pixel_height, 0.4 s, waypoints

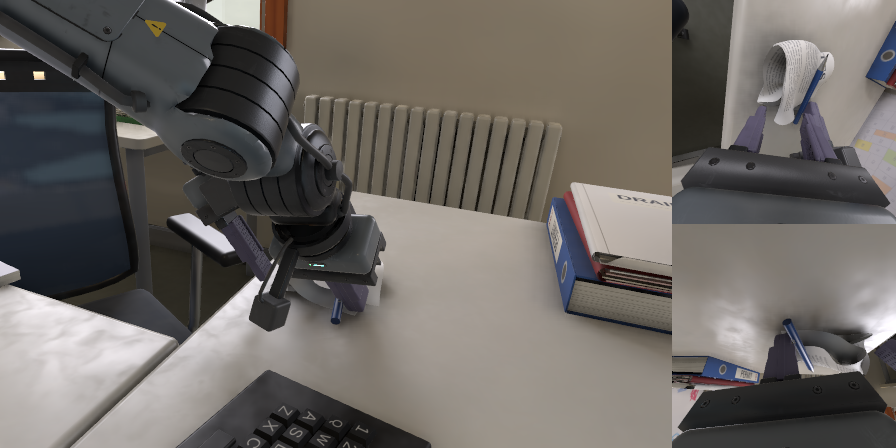R 41 271 487, 36 79 50, -91 17 38, 0. L -41 241 511, 57 82 -10, 80 -58 -16, 49. Base. Camera 291, 3 36 93, 100 -7 0

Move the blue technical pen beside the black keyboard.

R354295019500500500500 L290265039499494500497 B500500500
